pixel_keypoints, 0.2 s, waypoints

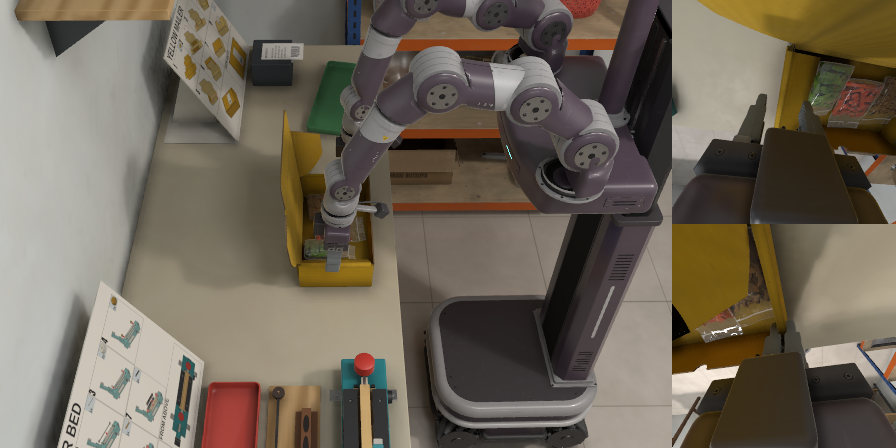R 44 -108 1851, -1 68 73, -1 -73 68, 8. L -7 66 1639, -9 67 74, 1 -74 67, 46. Base. Camera 1344, 0 -68 -73

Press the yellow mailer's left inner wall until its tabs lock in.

R519377505518439506517430503 L499499521494540518495573521 B500500500
